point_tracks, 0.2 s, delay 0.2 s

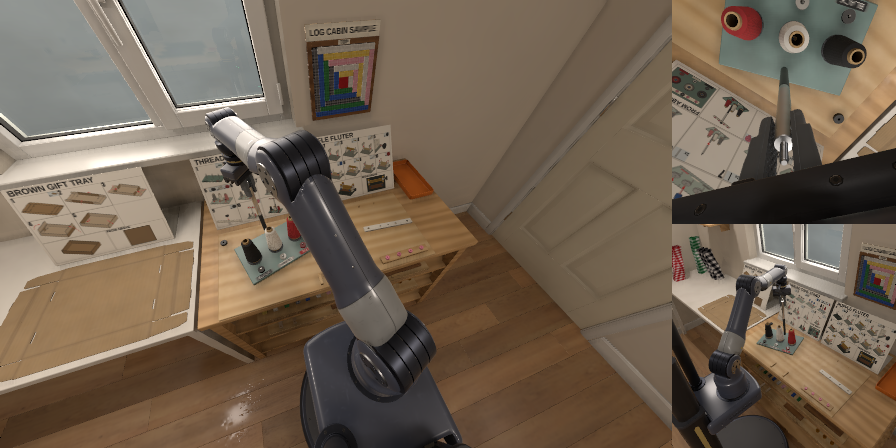R -281 -109 739, 0 63 78, -36 73 -59, 15. Base. Camera 1533, 0 -63 -78
0: (237.3, 159.1, 0.645)
1: (252.7, 186.7, 0.749)
2: (246.5, 193.4, 0.728)
base: (0.000, 0.000, 0.000)

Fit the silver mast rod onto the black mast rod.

0: (237.5, 159.1, 0.645)
1: (254.2, 185.3, 0.753)
2: (245.3, 195.0, 0.724)
